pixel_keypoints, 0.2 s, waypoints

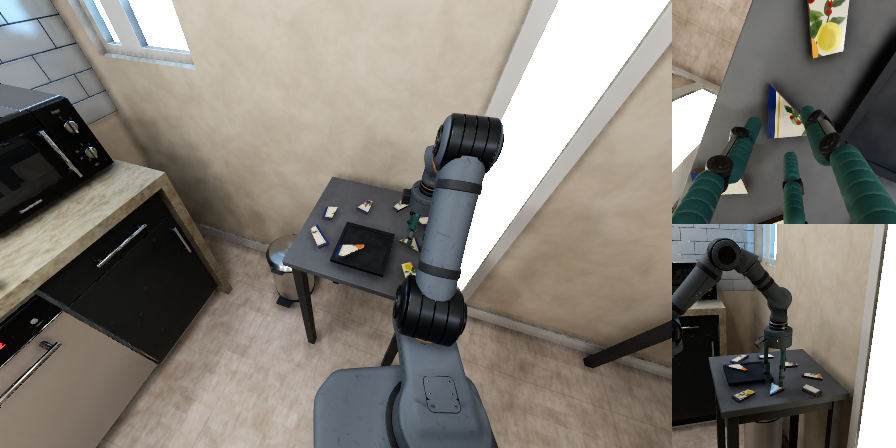R 263 39 884, 0 68 74, -66 55 -51, 50. Base. Camera 1548, 0 -67 -74

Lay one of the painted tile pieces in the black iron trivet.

R584483516582511514571530515 B500500500
